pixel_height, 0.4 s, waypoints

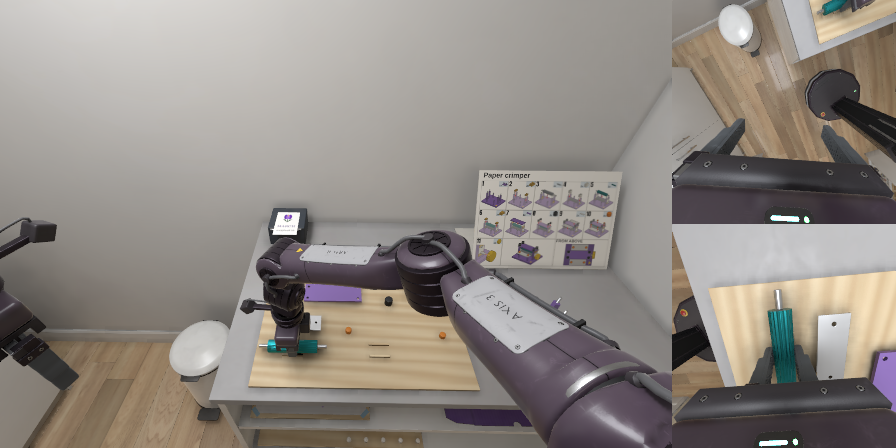R -101 712 398, 0 100 0, 1 0 100, 29. L -383 391 202, 0 100 0, 89 -1 -45, 110. Base. Camera 742, 0 64 77, 100 0 0

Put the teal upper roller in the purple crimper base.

R295335069500496500492 L036355350 B500500500
